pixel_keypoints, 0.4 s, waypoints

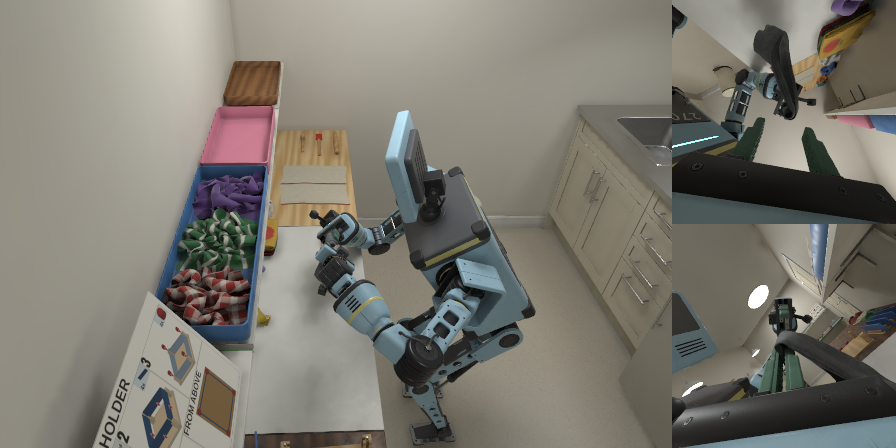R -6 51 1637, 4 28 -96, -77 62 15, 6. L -3 87 1521, -1 -22 97, -78 -61 -15, 53. Base. Camera 1348, 2 -78 -62

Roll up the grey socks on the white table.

R496506500502519501492525500 L498563505486534503510548503 B500500500
